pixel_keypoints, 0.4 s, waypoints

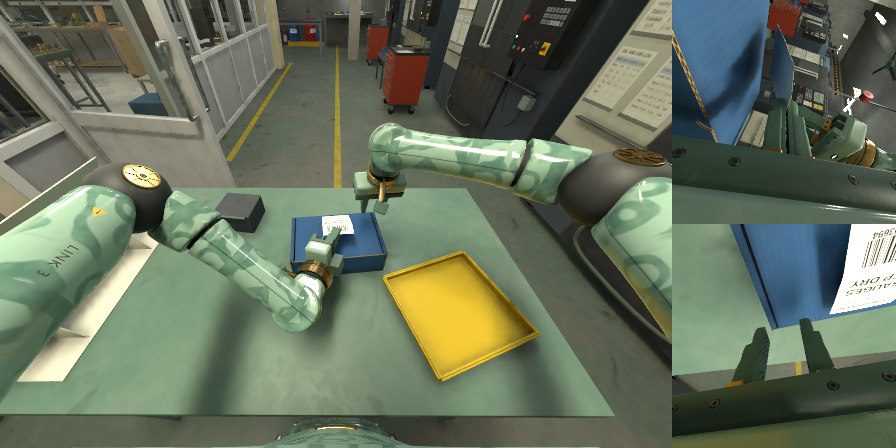R 95 -45 598, -3 46 89, -99 8 -7, 34. L 0 23 548, 32 -59 74, -2 -79 -62, 0. Base. Head 0 46. Camera 549, 0 -69 -72

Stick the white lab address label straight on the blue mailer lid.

R508439525514477521495480521 L480578548499518535499529542 B500501499 E501500
